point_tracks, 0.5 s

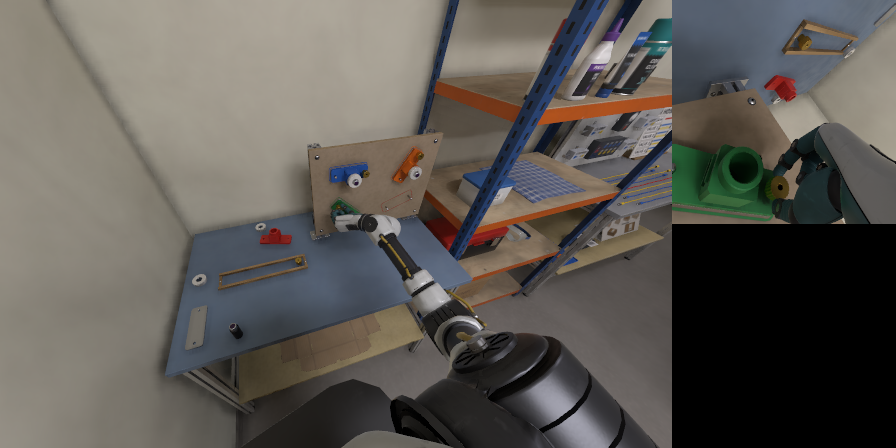R 14 -51 848, -30 -64 71, -85 52 11, 8, tips 7 29 125, 21 61 125, 6 44 74, -9 41 66, -21 40 59. Base. Head -30 42. Camera 1544, 0 -74 -67
0: (349.6, 230.6, 0.763)
1: (341.8, 207.5, 0.846)
2: (335.4, 211.4, 0.850)
3: (0.007, 0.029, 0.125)
4: (0.021, 0.061, 0.125)
5: (0.006, 0.044, 0.074)
6: (-0.009, 0.041, 0.066)
7: (-0.021, 0.040, 0.059)
base: (0.000, 0.000, 0.000)
head: (-0.521, 0.732)

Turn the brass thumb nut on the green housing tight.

0: (349.6, 230.7, 0.763)
1: (342.6, 207.1, 0.846)
2: (334.7, 212.0, 0.850)
3: (0.017, 0.023, 0.125)
4: (0.015, 0.067, 0.125)
5: (0.006, 0.043, 0.074)
6: (-0.009, 0.041, 0.065)
base: (0.000, 0.000, -0.001)
